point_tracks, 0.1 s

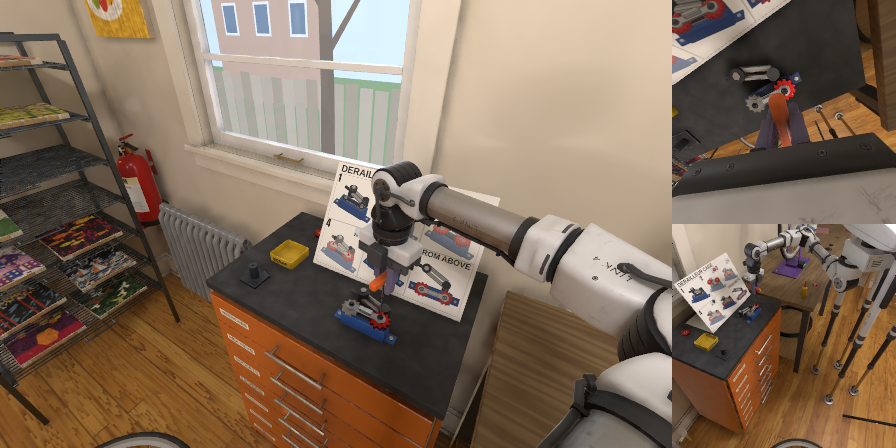R 98 122 622, 0 83 55, 69 40 -60, 15. Base. Head -8 33. Camera 595, 0 -84 -55
0: (389.5, 235.2, 0.556)
1: (376.8, 279.0, 0.632)
2: (390.6, 288.0, 0.611)
base: (0.000, 0.000, 0.000)
head: (-0.138, 0.577)

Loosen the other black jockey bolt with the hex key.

0: (389.2, 236.8, 0.556)
1: (380.8, 281.7, 0.630)
2: (386.3, 288.2, 0.615)
